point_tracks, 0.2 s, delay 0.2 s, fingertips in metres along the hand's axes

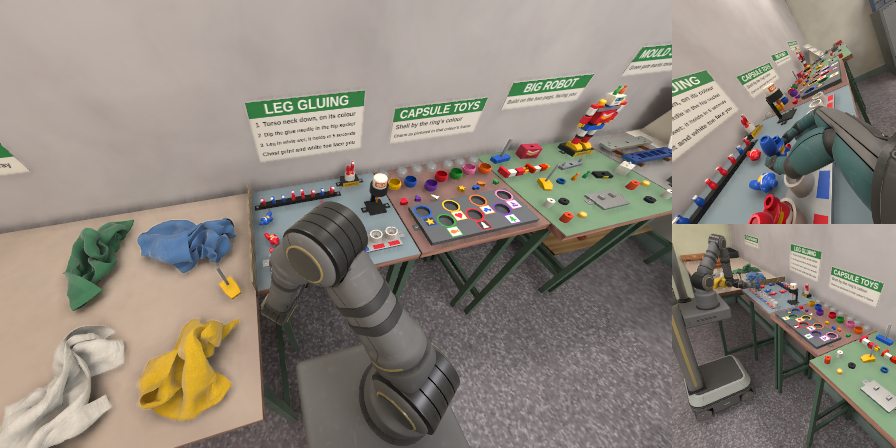R -73 46 720, -25 -59 77, 97 -19 17, 9, tips 15 24 104, 13 54 105, 5 37 52. Base. Head -15 48. Camera 1442, 0 -67 -74
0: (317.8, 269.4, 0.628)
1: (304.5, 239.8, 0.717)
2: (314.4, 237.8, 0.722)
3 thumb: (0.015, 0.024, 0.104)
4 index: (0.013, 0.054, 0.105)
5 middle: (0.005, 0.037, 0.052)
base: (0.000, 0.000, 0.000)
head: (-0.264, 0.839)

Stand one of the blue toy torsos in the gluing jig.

0: (318.7, 270.7, 0.635)
1: (306.8, 241.2, 0.726)
2: (313.5, 239.4, 0.728)
3 thumb: (0.015, 0.035, 0.101)
4 index: (0.015, 0.044, 0.102)
5 middle: (0.005, 0.038, 0.053)
